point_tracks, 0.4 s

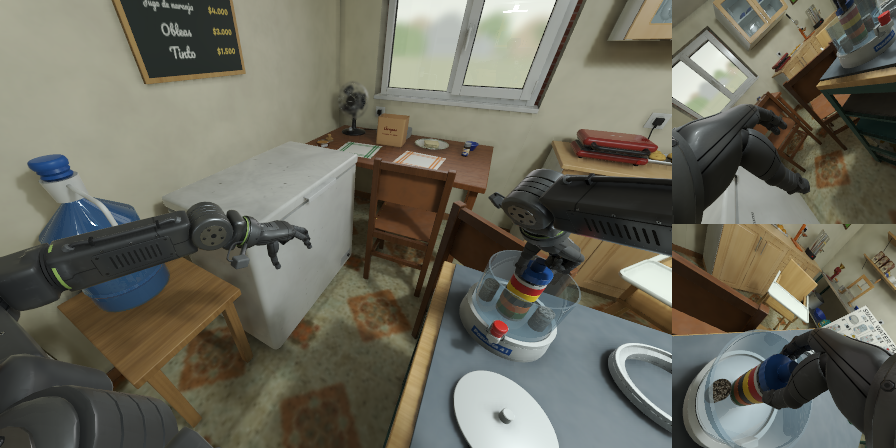R 397 91 497, 0 81 58, 99 -7 10, 47, tips 14 9 105, 20 68 105, 5 70 105, -8 33 49, -17 33 44. L -102 71 587, 25 67 70, -77 58 -28, 72, tips 12 3 104, 20 -81 105, 5 -82 105, -9 -34 55, -18 -33 50. Base. Head 30 35. Camera 558, 0 -81 -58
0: (566.5, 219.4, 0.427)
1: (518.4, 270.2, 0.494)
2: (549.1, 267.1, 0.500)
3: (0.014, 0.009, 0.105)
4: (0.020, 0.068, 0.105)
5: (0.005, 0.070, 0.105)
6: (-0.008, 0.033, 0.049)
7: (-0.017, 0.033, 0.044)
10: (269.9, 218.3, 0.502)
11: (275.4, 265.2, 0.574)
12: (307.4, 241.4, 0.599)
13: (0.012, 0.003, 0.104)
14: (0.020, -0.081, 0.105)
15: (0.005, -0.082, 0.105)
16: (-0.009, -0.034, 0.055)
17: (-0.018, -0.033, 0.050)
base: (0.000, 0.000, 0.000)
head: (0.520, 0.618)

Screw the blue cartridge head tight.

0: (566.3, 218.7, 0.426)
1: (520.0, 272.1, 0.487)
2: (547.6, 265.1, 0.503)
3: (0.014, 0.007, 0.105)
4: (0.020, 0.069, 0.105)
5: (0.005, 0.071, 0.105)
6: (-0.008, 0.034, 0.050)
10: (269.9, 218.3, 0.502)
11: (275.5, 265.3, 0.574)
12: (307.4, 241.5, 0.599)
head: (0.519, 0.619)
